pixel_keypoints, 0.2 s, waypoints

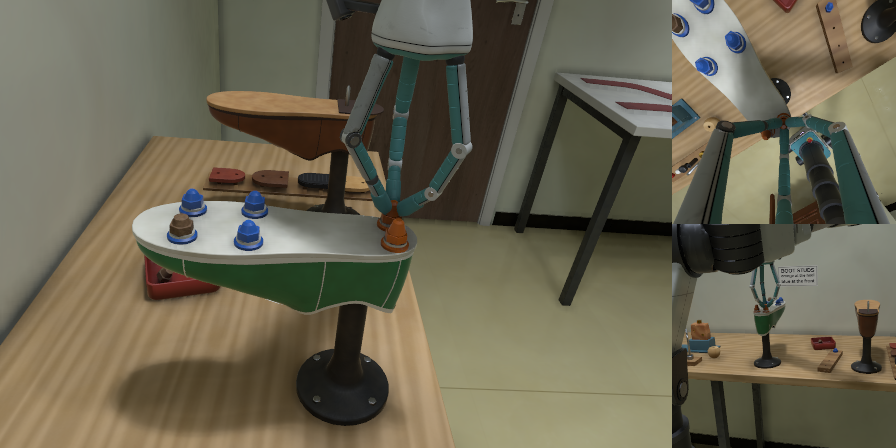R 57 -22 502, -9 86 51, 88 -17 44, 6, tips 0 -9 198, 8 4 199, -8 5 199. Camera 477, 9 -85 -51

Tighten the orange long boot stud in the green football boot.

R577282500547463512567468487t500509496i484495494m513488494
